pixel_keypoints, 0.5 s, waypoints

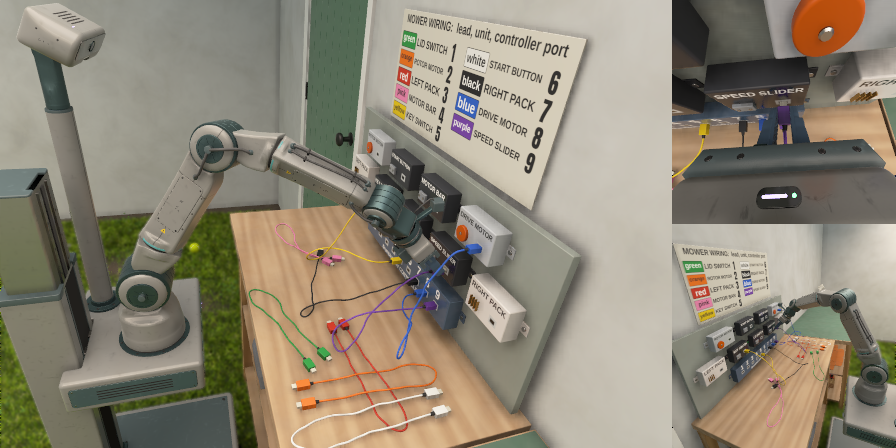R 226 97 989, 59 59 55, 30 48 -83, 17. Base. Camera 1562, 7 -87 -48

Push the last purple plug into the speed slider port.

R578516505601557497606565511 B501500501
